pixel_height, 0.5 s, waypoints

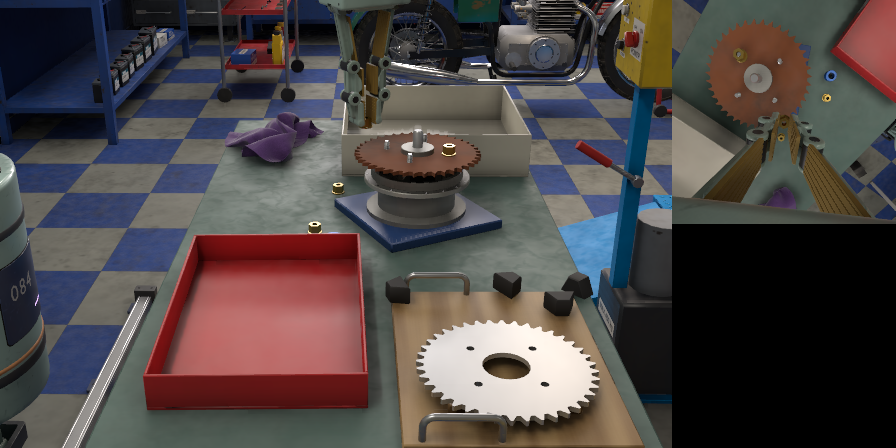R 42 387 1314, 1 100 0, -89 1 -45, 16. Camera 561, 0 41 91, 100 1 0

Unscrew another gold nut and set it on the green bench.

R338127137501589501493
